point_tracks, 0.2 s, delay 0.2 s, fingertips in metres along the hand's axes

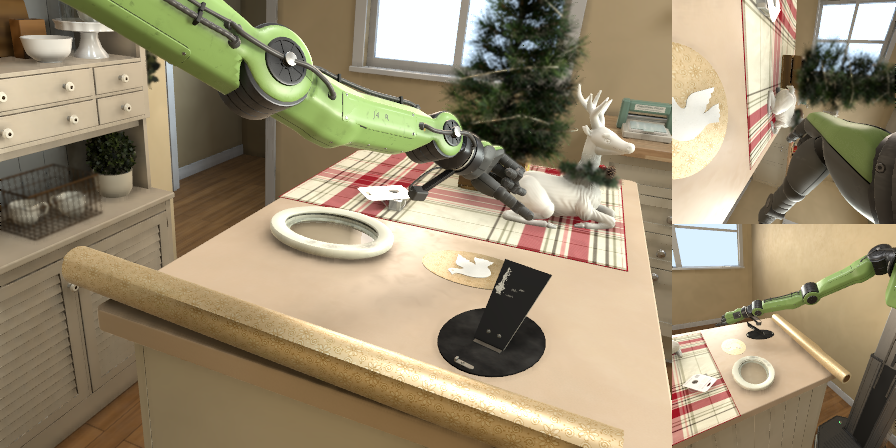R 309 -38 929, 80 59 6, 21 -37 90, 71, tips 15 -12 123, 15 104 124, 6 44 74, -10 40 66. Camera 443, 5 -92 -39
0: (464.7, 156.7, 0.921)
1: (524.9, 209.9, 0.888)
2: (519.7, 191.4, 0.970)
3 thumb: (0.015, -0.012, 0.123)
4 index: (0.015, 0.104, 0.124)
5 middle: (0.006, 0.044, 0.074)
6 ring: (-0.010, 0.040, 0.066)

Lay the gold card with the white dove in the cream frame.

0: (463.2, 167.8, 0.929)
1: (522.8, 220.9, 0.896)
2: (517.8, 201.7, 0.978)
3 thumb: (0.015, -0.012, 0.124)
4 index: (0.015, 0.106, 0.124)
